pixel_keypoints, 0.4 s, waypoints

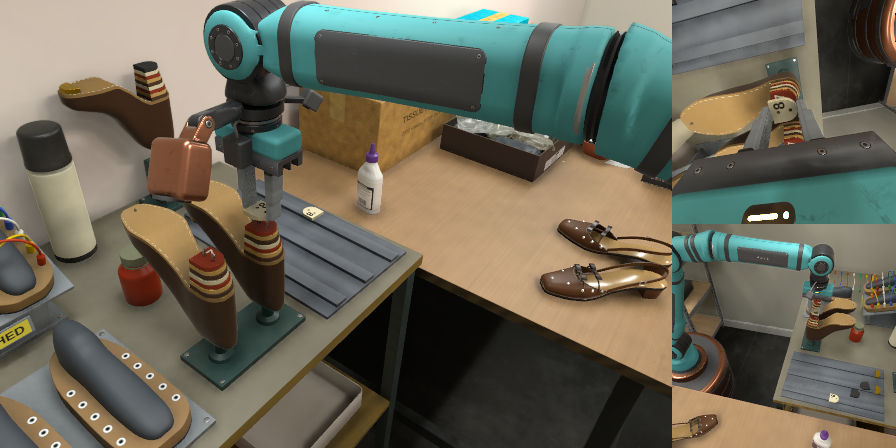R -102 -27 728, -3 82 57, 79 37 -49, 35. Base. Camera 622, 3 -82 -57

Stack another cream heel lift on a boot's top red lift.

R421358510414468506438486511 B500500500
